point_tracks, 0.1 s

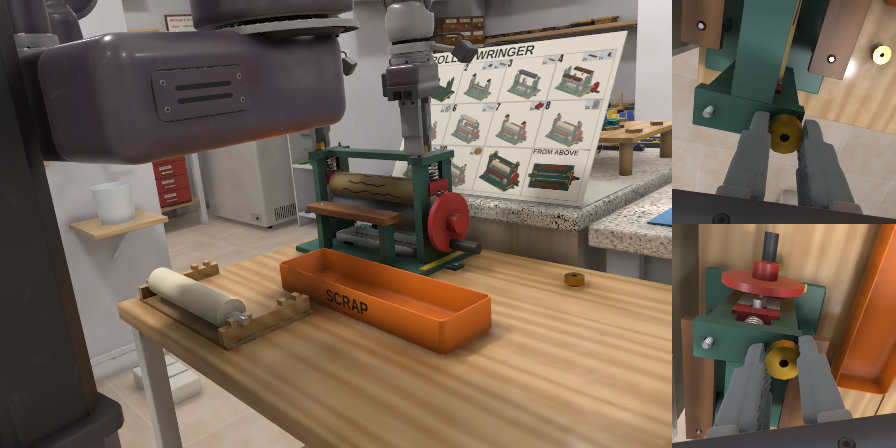R 127 -121 877, 10 96 25, -48 27 -83, 24. L -38 -153 1065, 10 96 26, -71 25 -66, 24. Base. Camera 324, -10 -96 -26
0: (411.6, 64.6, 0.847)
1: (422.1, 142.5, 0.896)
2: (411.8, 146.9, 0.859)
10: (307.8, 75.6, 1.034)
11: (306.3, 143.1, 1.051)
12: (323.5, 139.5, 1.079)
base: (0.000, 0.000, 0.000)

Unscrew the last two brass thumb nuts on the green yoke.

0: (412.0, 64.4, 0.846)
1: (416.5, 143.8, 0.886)
2: (418.5, 145.4, 0.867)
10: (308.2, 75.1, 1.032)
11: (313.9, 141.7, 1.052)
12: (317.2, 140.3, 1.071)
